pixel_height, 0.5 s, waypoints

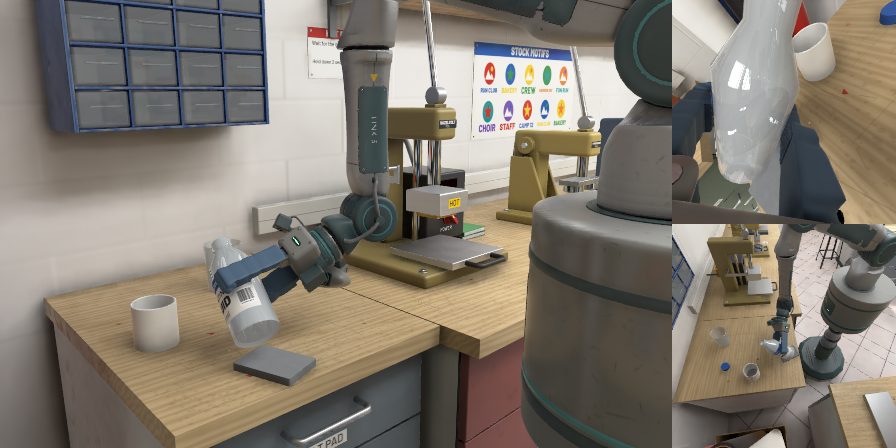R -153 304 784, -81 50 -30, 16 69 71, 73. Camera 380, 0 22 98, 100 1 0

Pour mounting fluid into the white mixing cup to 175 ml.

R191325061475502485491
